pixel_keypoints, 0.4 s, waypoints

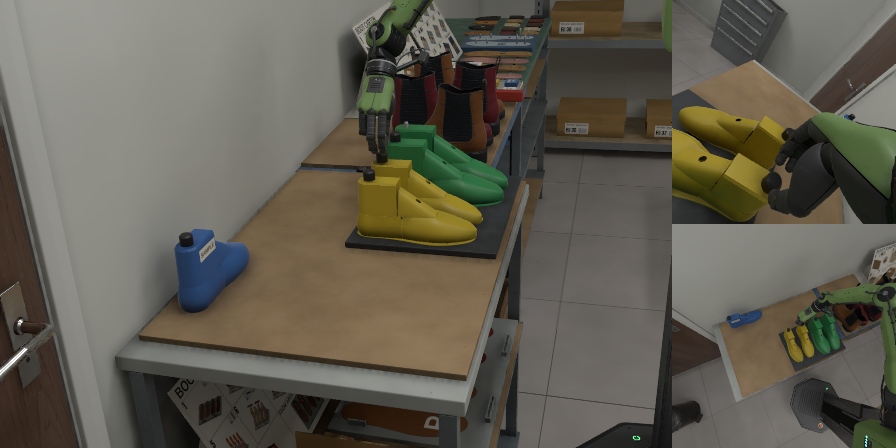R 94 -165 1743, 4 91 41, -30 40 -87, 30, tips 15 24 124, 24 69 125, 6 69 125, -10 40 66. Base. Camera 746, -7 -91 -41

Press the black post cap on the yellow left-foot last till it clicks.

R541292497547371499540383496t500501500i500499500m500500500r500500500 B500500500
